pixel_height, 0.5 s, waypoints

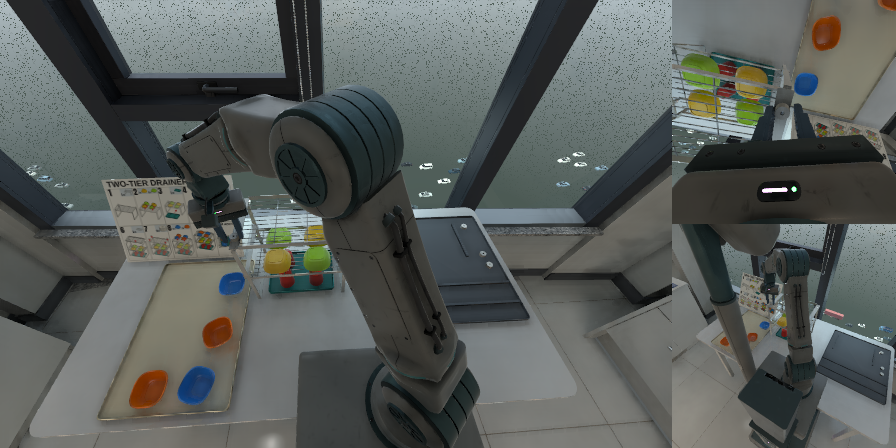R -259 492 397, 0 100 0, -93 0 -38, 28. Base. Camera 790, 0 75 66, 100 0 0

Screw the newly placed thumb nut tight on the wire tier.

R232234298499362499500 B500500500
